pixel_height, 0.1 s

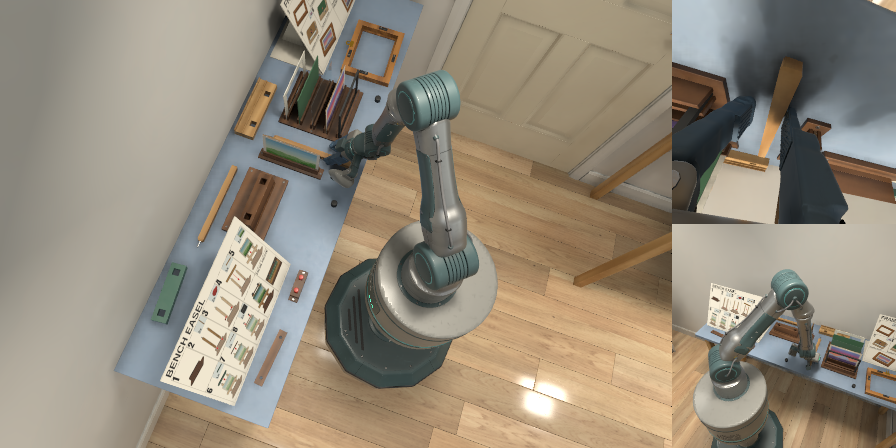R 113 1504 749, -47 87 17, -33 1 -94, 36. Base. Camera 1525, 8 94 33, 100 -9 0

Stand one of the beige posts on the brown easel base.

R329158018500500500486
